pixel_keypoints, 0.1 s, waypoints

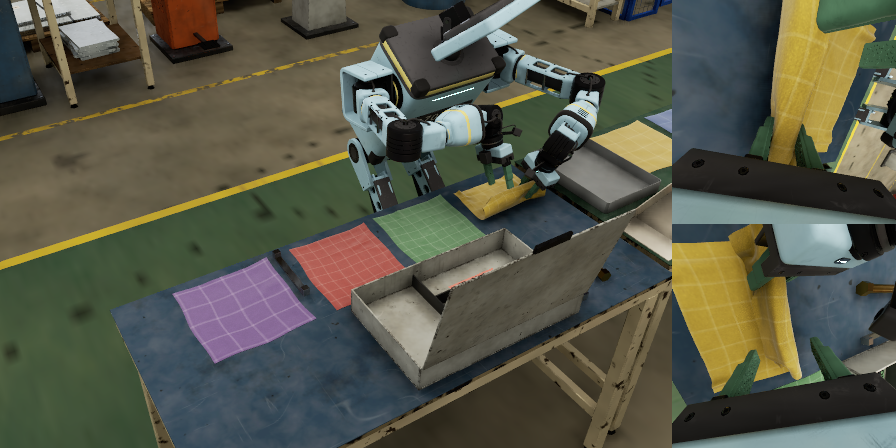R 494 -125 2106, 27 90 35, 48 19 -86, 71. L 586 -104 2169, -25 57 78, -47 -78 42, 28. Base. Camera 1272, -1 -80 -61

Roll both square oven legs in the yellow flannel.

R659382490653430497674442499 L701405506683443502691455502 B500500500
